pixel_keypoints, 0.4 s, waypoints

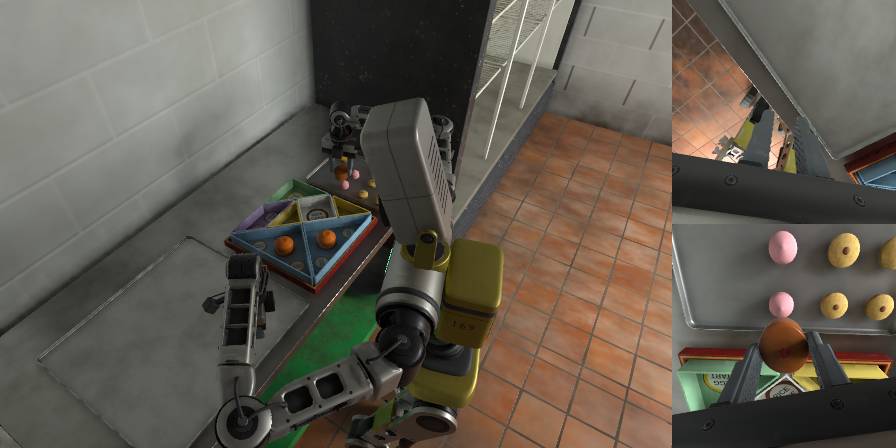R 17 -178 1501, 2 70 71, 95 22 -24, 47. L -175 237 1042, 2 71 70, -14 -70 70, 22. Base. Camera 1031, -1 -71 -70

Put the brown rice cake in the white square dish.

R478412441471455444489461445 L415607500 B500500500
